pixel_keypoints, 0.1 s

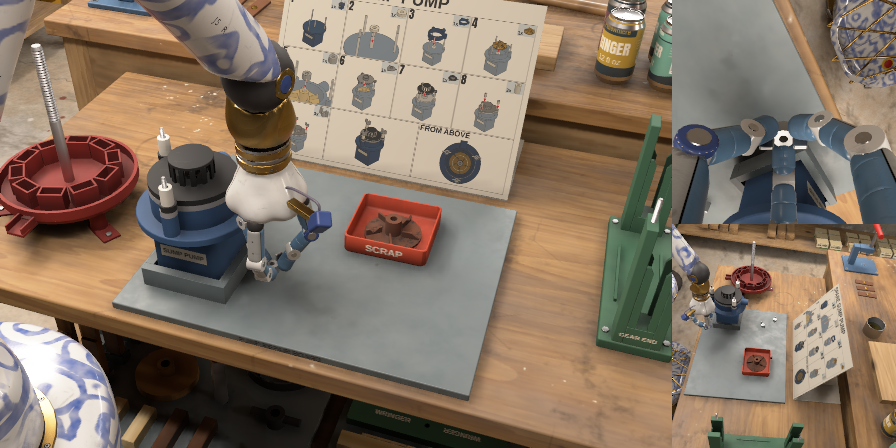R -76 47 931, 1 78 63, -97 15 -17, 11, tips 0 -13 145, 12 5 145, -12 7 146. Base. Camera 1530, 1 -79 -62

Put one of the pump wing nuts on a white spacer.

R428376463441504465425508467t500508496i489496495m514492493
